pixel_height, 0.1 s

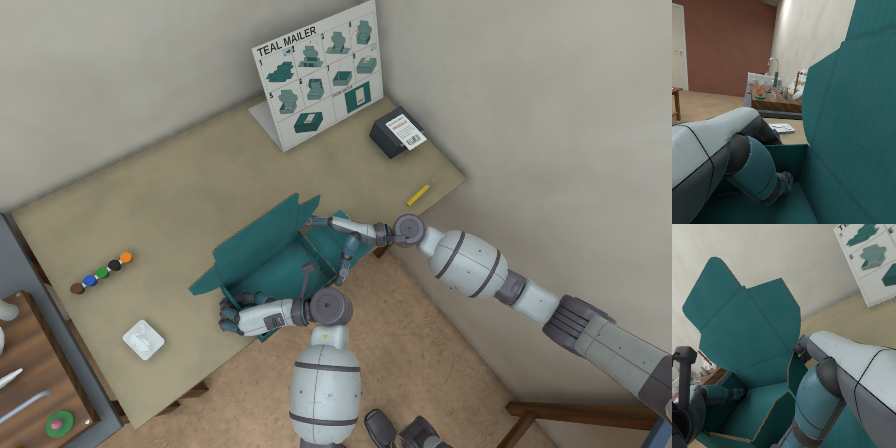R 92 899 310, -68 38 -63, -70 -8 71, 119, tips 21 -30 143, 30 147 141, 6 143 146. L -98 916 192, -60 69 41, 72 23 66, 7, tips 20 -45 151, 30 -72 153, 6 -73 153. Base. Camera 950, 15 90 41, 99 -16 0

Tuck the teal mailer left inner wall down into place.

R313256052500500500500t500504502i501499501m500496502 L231301034500500501493t500492498i500507498m500502500
